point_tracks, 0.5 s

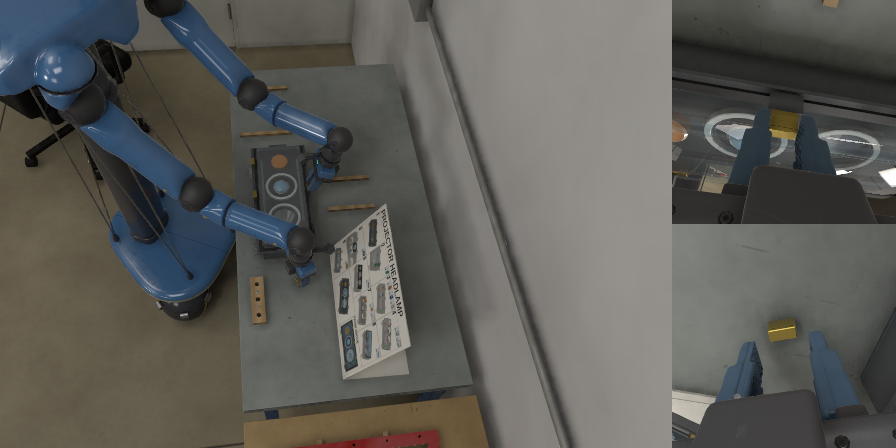R -108 160 1688, -6 51 86, -50 -76 42, 40. L -76 -129 1771, -40 51 76, 13 85 -51, 23. Base. Camera 1587, 6 -51 -86
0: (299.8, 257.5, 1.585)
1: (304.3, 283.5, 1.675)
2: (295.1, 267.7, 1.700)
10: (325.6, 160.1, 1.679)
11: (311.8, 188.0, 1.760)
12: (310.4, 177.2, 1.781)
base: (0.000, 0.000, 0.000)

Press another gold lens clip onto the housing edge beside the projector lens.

0: (299.8, 257.5, 1.585)
1: (304.3, 283.5, 1.675)
2: (295.0, 267.7, 1.700)
10: (325.5, 162.3, 1.689)
11: (311.5, 187.1, 1.775)
12: (310.8, 182.0, 1.785)
